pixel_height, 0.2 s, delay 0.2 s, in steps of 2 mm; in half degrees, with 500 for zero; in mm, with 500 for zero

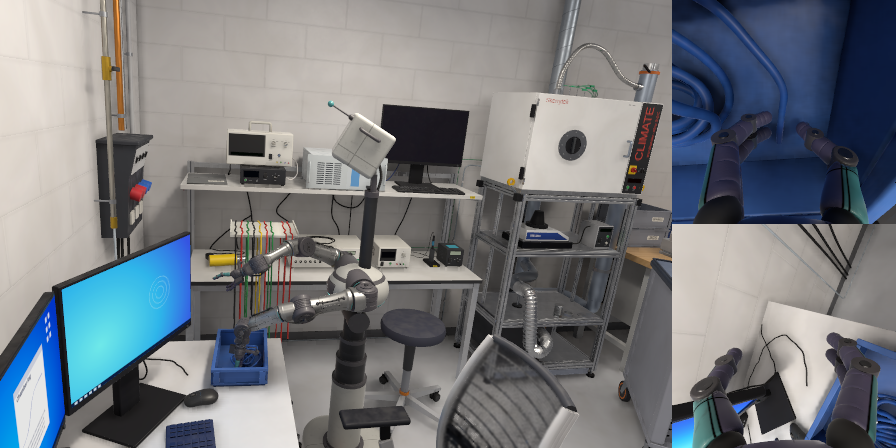R -395 726 1687, -83 56 9, 52 69 51, 70, tips 0 -41 96, 8 40 97, -8 40 97. L -291 984 1495, -12 99 -2, 0 -3 -100, 20, tips 0 16 96, 8 -15 97, -8 -15 97. Camera 1756, 2 26 97, 100 -8 0

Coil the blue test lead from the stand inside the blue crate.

R221282515500500500501t500500500i500500500m500500500 L236371382500500500501t500500500i500500500m500500500
